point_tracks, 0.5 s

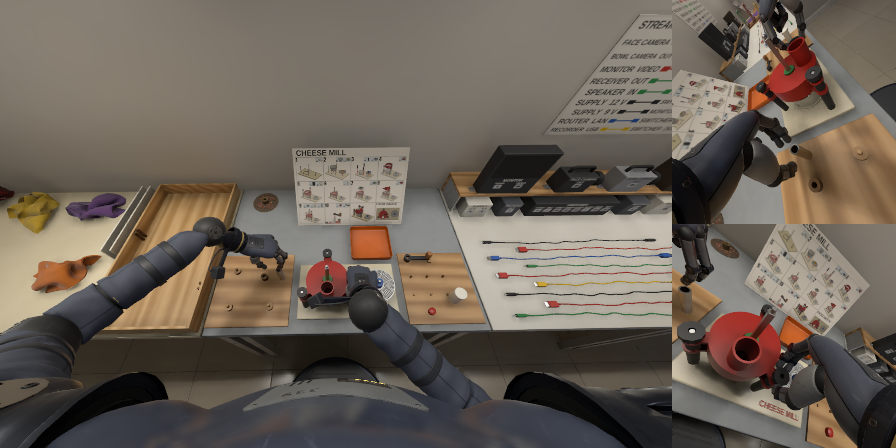R 46 186 648, -2 58 81, 5 -81 58, 24, tips 14 27 124, 24 66 125, 7 67 125, -9 42 56, -22 42 51. L -202 128 725, 0 58 81, -98 15 -11, 29, tips 15 -24 124, 24 -69 125, 7 -69 125, -10 -40 66, -21 -39 60. Base. Head 0 54. Camera 1626, 0 -58 -81
0: (355.3, 271.9, 0.551)
1: (351.3, 297.4, 0.635)
2: (351.5, 281.8, 0.661)
3: (0.014, 0.027, 0.124)
4: (0.024, 0.066, 0.125)
5: (0.007, 0.067, 0.125)
6: (-0.009, 0.042, 0.056)
7: (-0.022, 0.042, 0.051)
10: (260.5, 244.7, 0.627)
11: (262.5, 265.4, 0.722)
12: (278.5, 262.7, 0.728)
13: (0.015, -0.024, 0.124)
14: (0.024, -0.069, 0.125)
15: (0.007, -0.069, 0.125)
16: (-0.010, -0.040, 0.066)
17: (-0.021, -0.039, 0.060)
base: (0.000, 0.000, 0.000)
head: (0.000, 0.948)

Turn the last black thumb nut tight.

0: (355.0, 271.9, 0.551)
1: (352.9, 298.2, 0.634)
2: (350.5, 280.8, 0.663)
3: (0.015, 0.024, 0.124)
4: (0.024, 0.069, 0.125)
5: (0.007, 0.070, 0.125)
6: (-0.009, 0.041, 0.056)
10: (261.0, 244.5, 0.627)
11: (262.9, 265.3, 0.722)
12: (278.9, 262.6, 0.728)
16: (-0.010, -0.040, 0.067)
17: (-0.021, -0.039, 0.059)
